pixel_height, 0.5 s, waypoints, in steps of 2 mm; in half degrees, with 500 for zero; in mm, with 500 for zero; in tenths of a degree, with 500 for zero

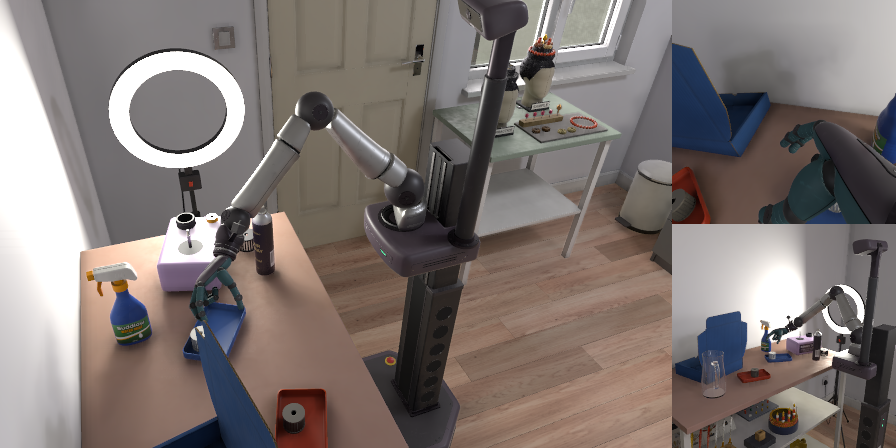R -257 957 934, 37 68 -63, -86 0 -51, 78, tips 15 0 125, 23 93 126, 7 93 125, -10 40 66, -21 39 60. Base. Camera 2120, 1 59 81, 100 -2 0

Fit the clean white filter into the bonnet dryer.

R198296564507542503501t500500500i500501500r500500500l500500500 B500500500
